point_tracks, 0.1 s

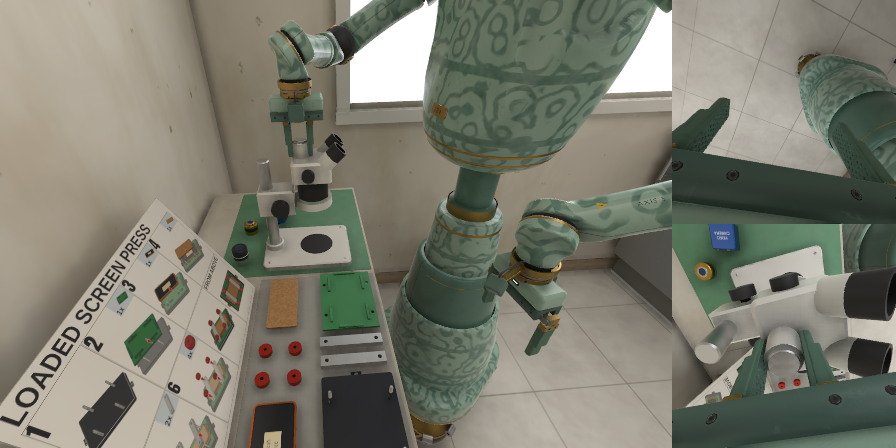R -81 -170 750, 2 83 56, 100 -5 4, 34. L 318 177 598, 2 82 57, -25 -55 80, 110. Base. Camera 1340, -2 -82 -57
0: (294.7, 94.8, 0.682)
1: (287.9, 149.9, 0.749)
2: (311.3, 148.9, 0.751)
10: (528.9, 271.4, 0.530)
11: (485.9, 293.9, 0.650)
12: (534.1, 349.8, 0.546)
base: (0.000, 0.000, 0.000)

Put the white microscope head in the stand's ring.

0: (294.7, 95.9, 0.684)
1: (290.6, 150.8, 0.751)
2: (309.5, 149.8, 0.752)
10: (529.2, 271.4, 0.530)
11: (486.1, 293.9, 0.650)
12: (534.4, 349.9, 0.546)
